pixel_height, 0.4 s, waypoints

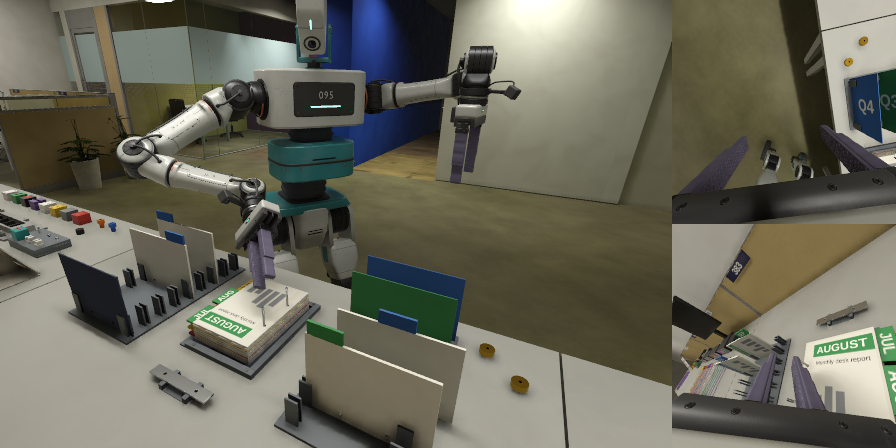R -142 373 621, 24 42 -87, -60 77 21, 27. L 326 211 878, 0 100 0, -53 0 -85, 128. Base. Camera 512, 0 38 93, 100 -1 0

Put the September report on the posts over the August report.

R280300146479456516500 L462172301 B500500500
